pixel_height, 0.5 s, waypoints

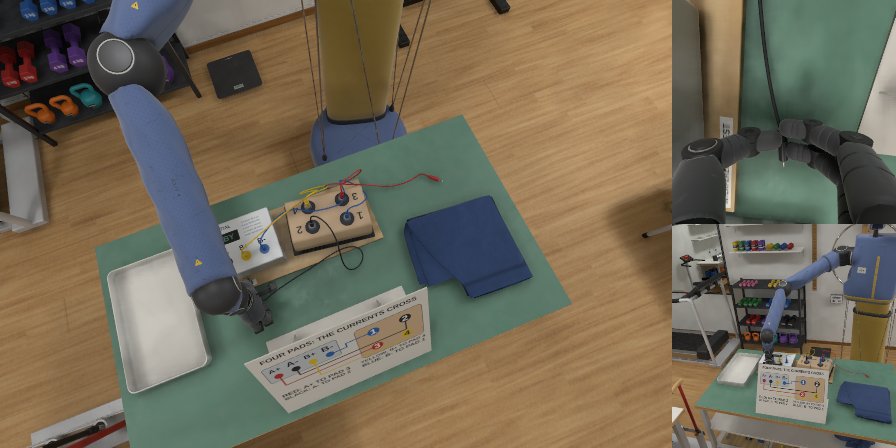R -253 1032 78, 0 100 0, 44 0 -90, 0, tips 0 -14 157, 15 4 159, -15 13 160. Base. Camera 1047, -3 95 30, 100 3 0

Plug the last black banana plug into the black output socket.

R256305038500500500500t500511494i500492495m500489494 B500500500
